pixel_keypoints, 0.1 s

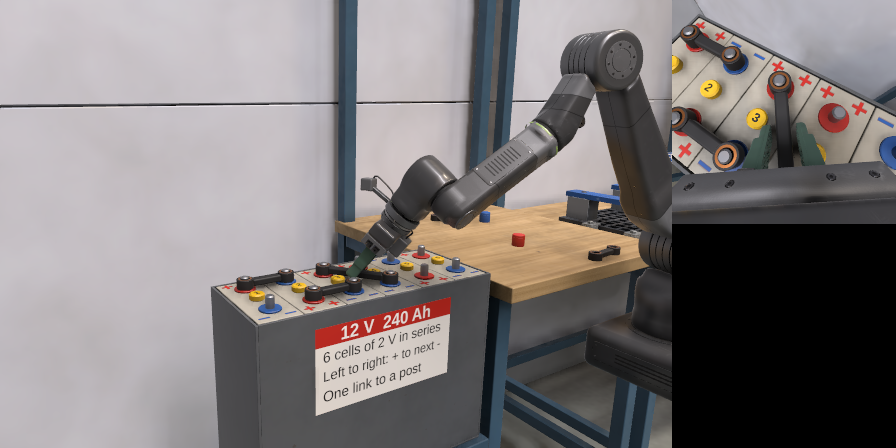R 41 87 1073, -56 72 41, 38 -21 90, 29. Base. Camera 1236, 0 -97 -23

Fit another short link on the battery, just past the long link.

R557489496516561496524551496 B500500500
